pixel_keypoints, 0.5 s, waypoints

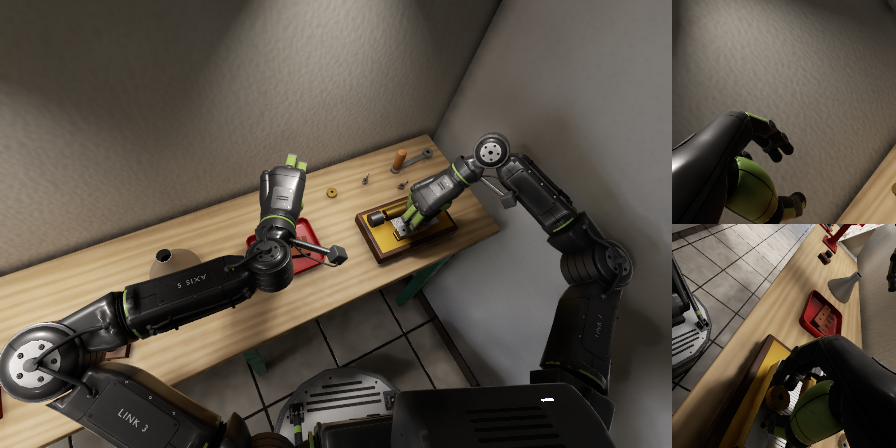R 200 -7 843, -11 47 88, -89 34 -30, 30, tips 15 24 124, 24 70 125, 6 69 125, -10 40 66, -21 39 59. L -82 -78 707, -7 -20 98, -14 97 19, 42, tips 15 -19 124, 24 -75 126, 6 -75 125, -10 -40 66, -22 -39 59. Base. Camera 799, 10 -48 -87

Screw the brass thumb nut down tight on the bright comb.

R602452500590490498576497503t500502500i500494500m501493500r500500500l501500499 L455450501456465502460415500t500500500i500499500m501500500r500500500l500500500 B500500500
